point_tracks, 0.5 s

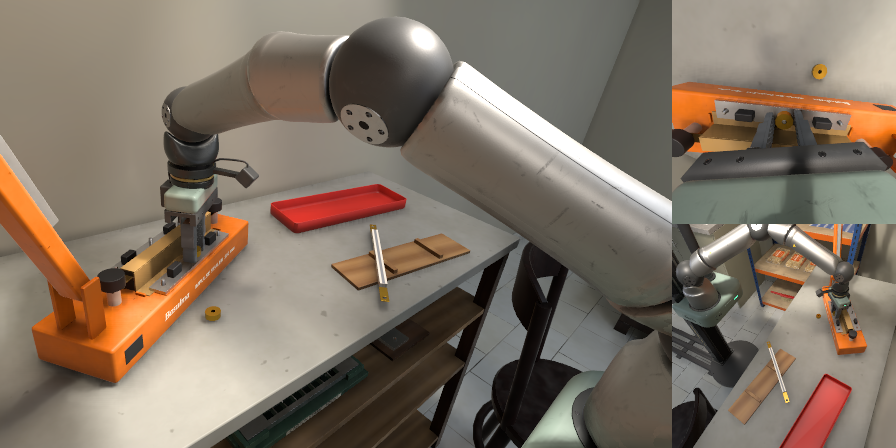R -236 42 702, -13 89 44, -4 44 -90, 28. Base. Camera 465, 13 -88 -45
0: (191.6, 180.8, 0.648)
1: (197.8, 241.0, 0.723)
2: (188.0, 255.4, 0.680)
base: (0.000, 0.000, 0.000)

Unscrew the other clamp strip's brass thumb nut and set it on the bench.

0: (191.0, 180.5, 0.649)
1: (190.8, 244.9, 0.709)
2: (194.6, 250.6, 0.695)
